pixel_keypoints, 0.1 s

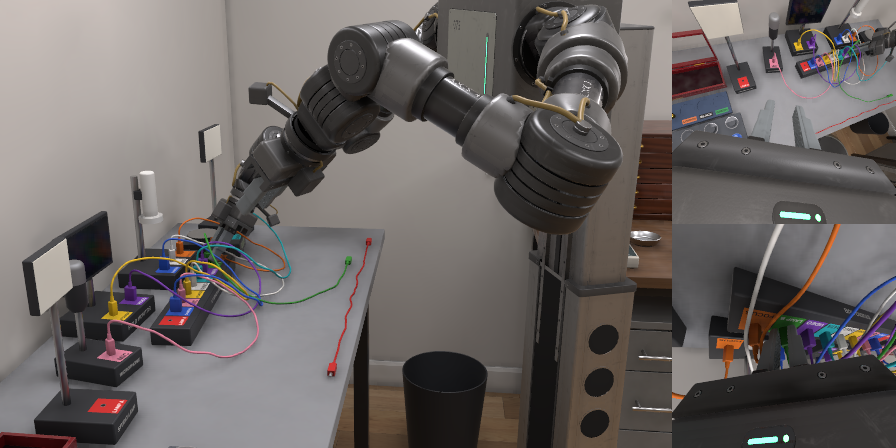R -271 68 1655, -49 87 -6, 55 25 -80, 12. L -109 -31 1020, -55 54 64, 62 -25 75, 27. Base. Camera 625, -2 -95 -31

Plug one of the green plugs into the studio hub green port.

R401475500374545497378549503 L461386501428460501404472501 B500500500
